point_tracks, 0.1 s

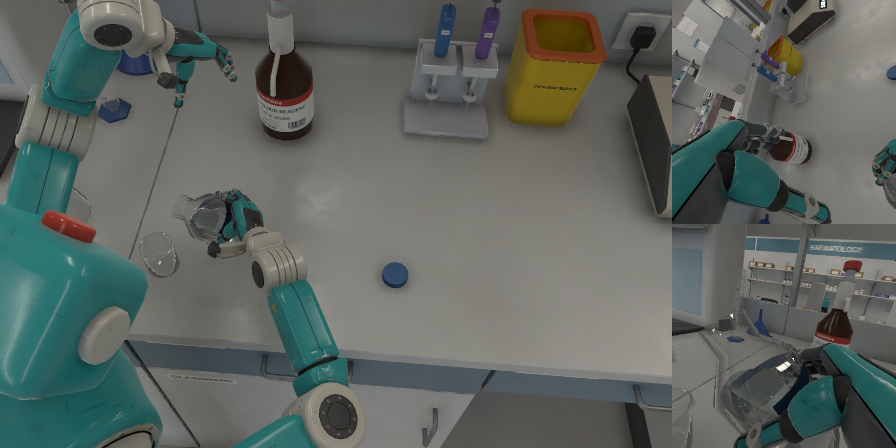R -177 -9 875, -73 8 67, 12 -96 24, 63, tips 10 -12 80, 14 67 83, 2 63 83, -8 62 80, -18 62 71. L -163 -170 728, -2 57 82, -76 53 -38, 63, tips 10 8 81, 14 -69 82, 3 -70 83, -8 -70 80, -19 -69 68. Camera 1720, 2 -56 -83
0: (269.6, 209.8, 0.794)
1: (212.1, 244.3, 0.865)
2: (221.4, 190.8, 0.885)
3: (0.010, -0.012, 0.080)
4: (0.014, 0.067, 0.083)
5: (0.002, 0.063, 0.083)
6: (-0.008, 0.062, 0.080)
7: (-0.018, 0.062, 0.071)
10: (185.7, 2.6, 0.629)
11: (175.4, 102.0, 0.712)
12: (232.0, 72.6, 0.744)
13: (0.010, 0.008, 0.081)
14: (0.014, -0.069, 0.082)
15: (0.003, -0.070, 0.083)
16: (-0.008, -0.070, 0.080)
17: (-0.019, -0.069, 0.068)

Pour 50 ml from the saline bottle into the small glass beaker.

0: (251.2, 205.9, 0.791)
1: (206.6, 241.2, 0.874)
2: (210.6, 194.4, 0.889)
3: (0.008, 0.011, 0.083)
4: (0.014, 0.055, 0.086)
5: (0.003, 0.053, 0.082)
6: (-0.008, 0.056, 0.081)
7: (-0.018, 0.061, 0.072)
10: (185.9, 2.8, 0.629)
11: (175.5, 102.2, 0.712)
12: (232.1, 72.7, 0.743)
